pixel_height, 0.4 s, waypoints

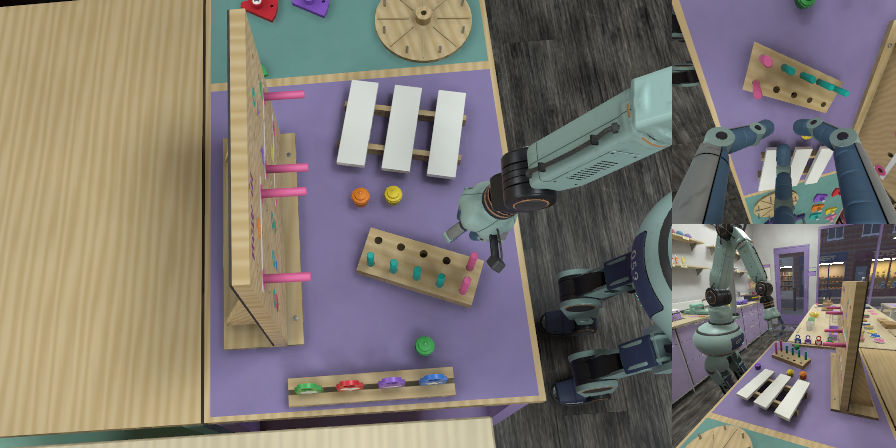R 148 1199 433, -25 96 7, -86 -26 45, 27, tips 0 -22 146, 19 10 147, -19 10 147. Base. Camera 1368, -6 94 35, 100 6 0

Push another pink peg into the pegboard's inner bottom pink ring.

R477249134492499471501i500500500m500501499 B500500500
